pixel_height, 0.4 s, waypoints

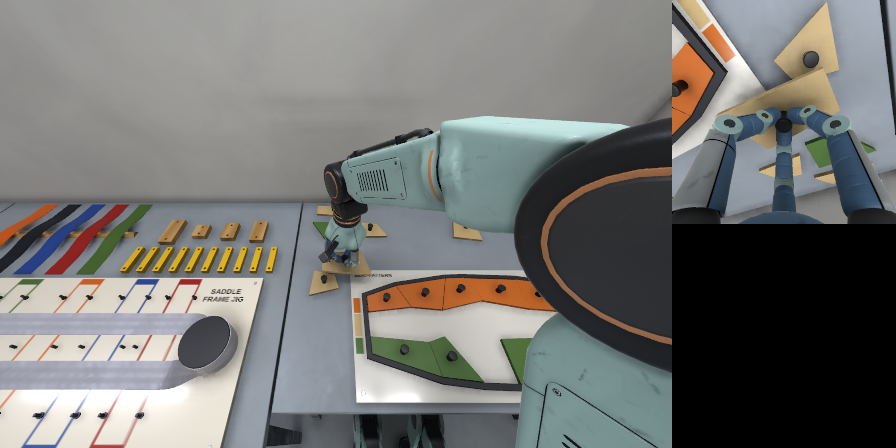R 22 489 347, -1 100 1, -50 -2 87, 9, tips 0 -12 147, 10 6 147, -11 6 147. Base. Head 0 46. Camera 562, 0 72 69, 100 0 0

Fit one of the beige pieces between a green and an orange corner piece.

R369285073500501499491t500511495i486491491m514492492 B500500500
